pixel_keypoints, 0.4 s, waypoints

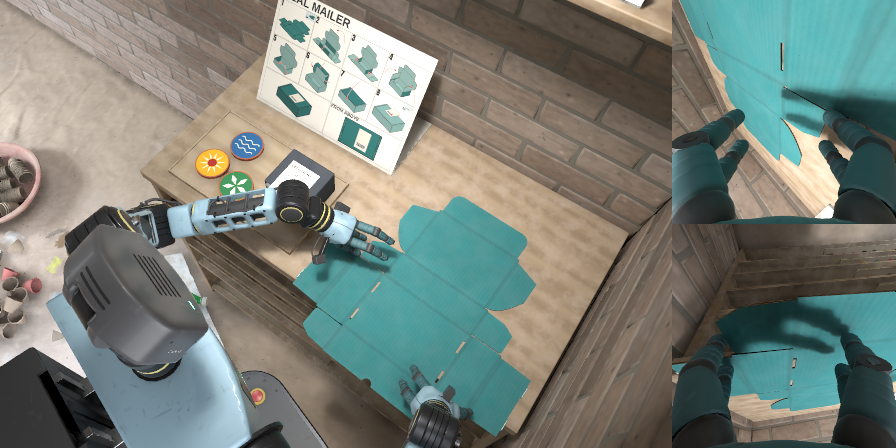R 196 343 1138, 18 7 98, -79 -59 19, 112, tips 19 -65 131, 19 66 131, -19 66 131, -19 -66 131. L 78 49 1262, 74 42 52, -55 -5 83, 79, tips 19 47 131, 19 -48 131, -19 -48 131, -19 48 131. Base. Camera 1989, -1 -47 -88

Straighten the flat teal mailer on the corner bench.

R600779501627789502573725501t499500500i500500500m500500500r500500500 L493499500519531502548536499t501504499i500500500m500500500r500500500 B500500500
